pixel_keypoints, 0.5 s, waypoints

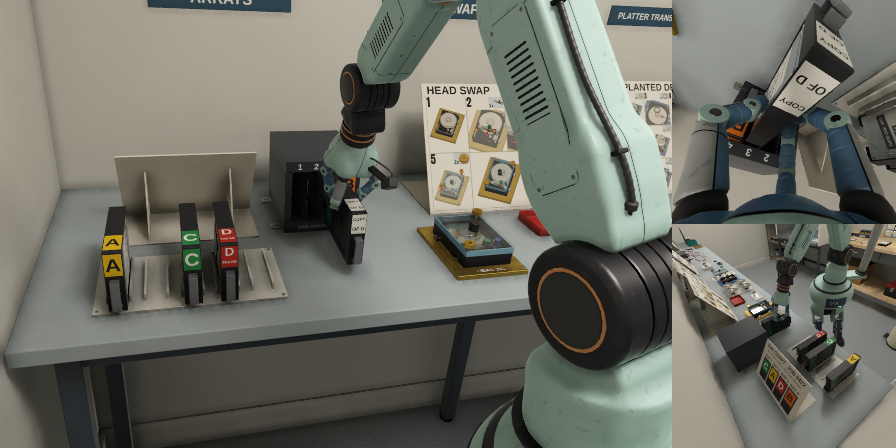R 10 -46 1067, -17 66 73, -96 5 -27, 18, tips 0 -28 146, 6 10 142, -6 10 141. Camera 560, 7 -89 -45

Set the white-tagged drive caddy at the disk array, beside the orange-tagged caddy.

R512382519509454517492454518t500541474i491472485m506472486
